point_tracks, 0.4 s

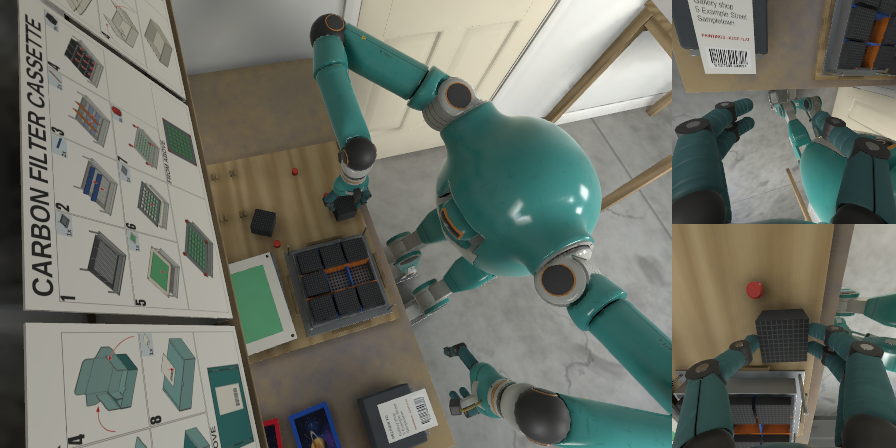R 24 -55 1074, -11 41 91, 93 -27 24, 51, tips 0 -35 146, 12 33 147, -12 33 147. L 237 297 799, -24 10 97, -24 -97 4, 67, tips 0 43 145, 12 -42 147, -12 -42 147. Base. Camera 1004, 11 -41 -91
0: (350.5, 179.9, 0.965)
1: (331.5, 206.0, 1.065)
2: (356.0, 199.0, 1.082)
3: (0.000, -0.035, 0.146)
4: (0.012, 0.033, 0.147)
5: (-0.012, 0.033, 0.147)
10: (491.2, 390.7, 0.683)
11: (448.5, 350.9, 0.800)
12: (459.5, 394.2, 0.797)
13: (0.000, 0.043, 0.145)
14: (0.012, -0.042, 0.147)
15: (-0.012, -0.042, 0.147)
base: (0.000, 0.000, 0.000)

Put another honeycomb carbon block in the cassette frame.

0: (351.8, 175.6, 0.947)
1: (335.2, 201.7, 1.049)
2: (354.4, 196.3, 1.062)
3: (0.000, -0.020, 0.142)
4: (0.012, 0.022, 0.144)
5: (-0.012, 0.022, 0.145)
10: (491.1, 390.7, 0.683)
11: (448.5, 350.9, 0.801)
12: (459.5, 394.2, 0.797)
13: (0.000, 0.042, 0.146)
